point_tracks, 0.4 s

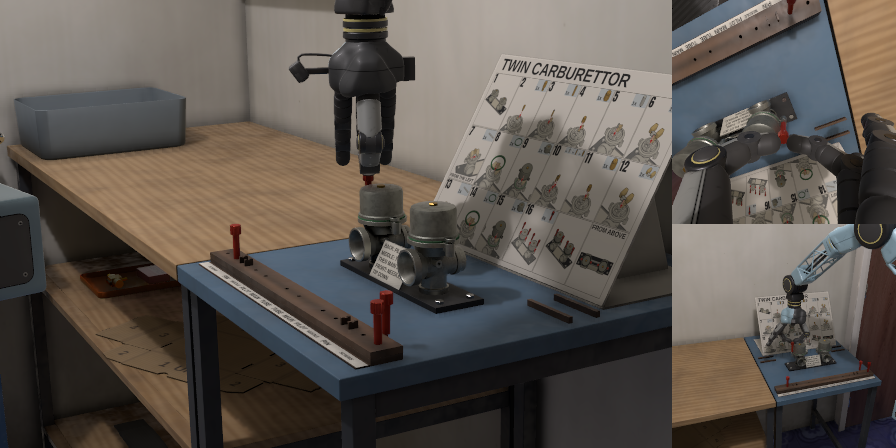R 44 -74 1523, 3 97 24, -3 -24 97, 6, tips 0 -16 159, 30 106 171, 0 13 161, -30 106 171. Base. Camera 1232, -3 -97 -24
0: (365.4, 80.6, 1.494)
1: (367.6, 170.8, 1.511)
2: (366.5, 167.0, 1.536)
3: (0.000, -0.016, 0.159)
4: (0.030, 0.106, 0.171)
5: (0.000, 0.013, 0.161)
6: (-0.030, 0.106, 0.171)
base: (0.000, 0.000, 0.000)

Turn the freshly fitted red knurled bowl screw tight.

0: (364.0, 81.0, 1.493)
1: (360.9, 170.5, 1.515)
2: (371.0, 168.1, 1.529)
3: (0.000, 0.002, 0.146)
4: (0.030, 0.099, 0.175)
5: (0.000, -0.015, 0.141)
6: (-0.030, 0.101, 0.174)
